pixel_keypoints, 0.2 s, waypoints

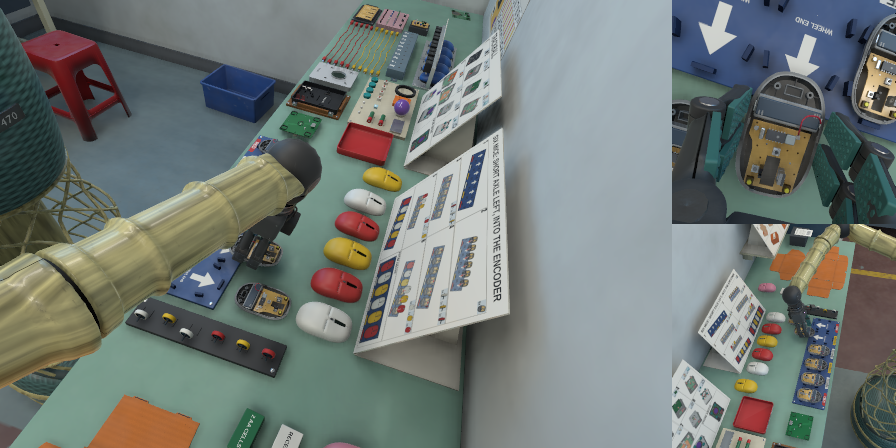R -161 40 708, -42 53 74, 24 -72 66, 63. Camera 632, 13 -65 -75

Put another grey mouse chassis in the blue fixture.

R412467504389540508406498502
